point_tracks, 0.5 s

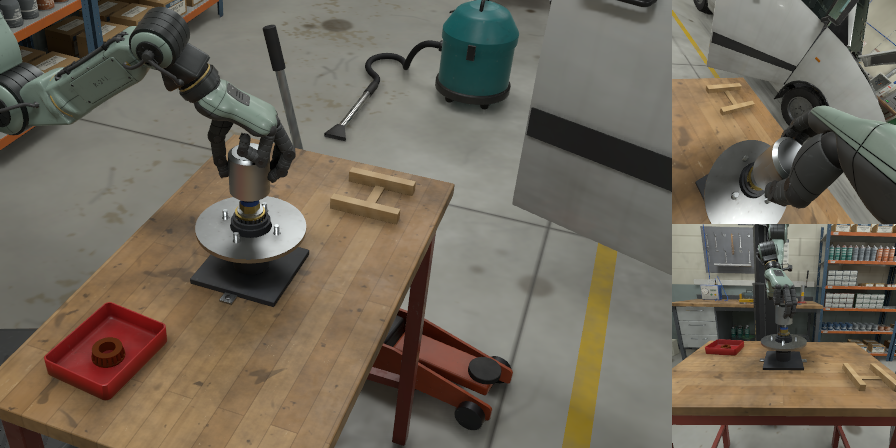R -141 -91 1301, -4 81 59, 100 0 7, 59, tips 20 15 149, 31 93 150, 7 93 150, -14 52 68. Base. Camera 898, 4 -81 -58
0: (247.3, 101.0, 1.230)
1: (224.8, 166.9, 1.298)
2: (273.1, 167.2, 1.303)
3: (0.020, 0.015, 0.149)
4: (0.031, 0.093, 0.150)
5: (0.007, 0.093, 0.150)
6: (-0.014, 0.052, 0.068)
base: (0.000, 0.000, 0.000)

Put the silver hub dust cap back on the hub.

0: (247.9, 129.5, 1.259)
1: (230.4, 192.5, 1.327)
2: (268.7, 192.6, 1.332)
3: (0.023, 0.052, 0.141)
4: (0.029, 0.073, 0.146)
5: (0.007, 0.075, 0.145)
